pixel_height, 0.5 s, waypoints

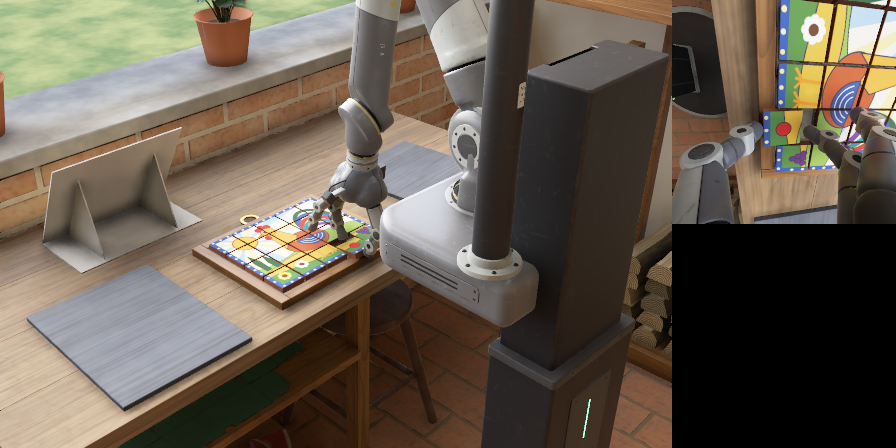R 25 860 1453, -8 99 8, -69 -11 71, 54, tips 0 -41 176, 30 94 176, 0 37 178, -30 94 176. Base. Camera 906, -1 49 87, 100 2 0

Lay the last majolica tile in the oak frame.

R346233047502500502505t500499500i500515493m500503500r500515493 B500500500
